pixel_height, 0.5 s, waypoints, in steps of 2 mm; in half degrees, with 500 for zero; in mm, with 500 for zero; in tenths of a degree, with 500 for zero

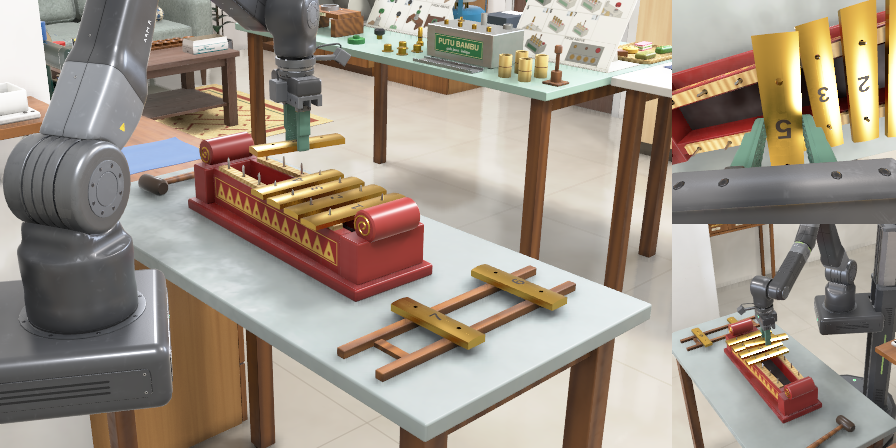R -72 472 1568, 0 100 0, 47 0 -88, 38. Base. Camera 1441, 0 37 93, 100 1 0

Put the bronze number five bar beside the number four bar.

R279154465500481500463 B500500500
